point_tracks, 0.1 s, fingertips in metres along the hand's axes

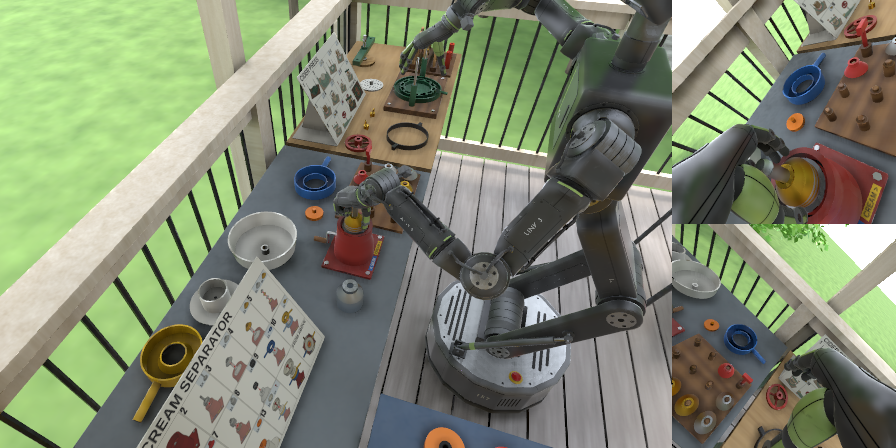R 258 -452 1229, 2 70 71, -99 -9 11, 96, tips 15 -12 123, 21 106 124, 4 106 125, -13 107 122, -28 104 102. L 50 -17 1143, 1 69 73, 66 54 -52, 63, tips 15 -8 125, 24 -86 125, 6 -85 125, -10 -41 65, -21 -39 58. Base. Camera 964, -1 -69 -72
0: (428.1, 28.1, 1.143)
1: (442.3, 71.0, 1.223)
2: (402.5, 69.1, 1.235)
3 thumb: (0.015, -0.012, 0.123)
4 index: (0.021, 0.106, 0.124)
5 middle: (0.004, 0.106, 0.125)
6 ring: (-0.013, 0.107, 0.122)
7 little: (-0.028, 0.104, 0.102)
10: (354.1, 183.8, 1.056)
11: (363.5, 224.9, 1.122)
12: (343.1, 208.8, 1.165)
13 thumb: (0.015, -0.008, 0.125)
14 index: (0.024, -0.086, 0.125)
15 middle: (0.006, -0.085, 0.125)
16 ring: (-0.010, -0.041, 0.065)
17 little: (-0.021, -0.039, 0.058)
base: (0.000, 0.000, 0.000)

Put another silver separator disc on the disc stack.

0: (428.1, 28.1, 1.143)
1: (442.2, 71.0, 1.223)
2: (402.5, 69.1, 1.235)
10: (354.1, 183.7, 1.056)
11: (363.8, 225.1, 1.121)
12: (342.8, 208.5, 1.166)
13 thumb: (0.015, -0.006, 0.125)
14 index: (0.024, -0.087, 0.125)
15 middle: (0.006, -0.086, 0.125)
16 ring: (-0.010, -0.040, 0.065)
17 little: (-0.021, -0.039, 0.059)
